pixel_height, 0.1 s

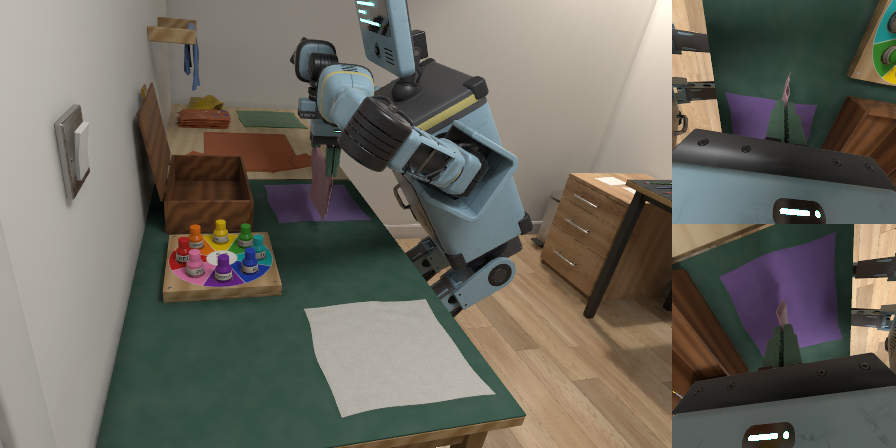R -17 379 1269, 0 100 1, 98 0 21, 2. L 29 380 1047, 1 100 0, -98 1 -20, 2. Base. Camera 551, 5 44 89, 99 -11 0

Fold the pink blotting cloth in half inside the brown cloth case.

R315142173500500500501 L330170171500500500501 B501492500
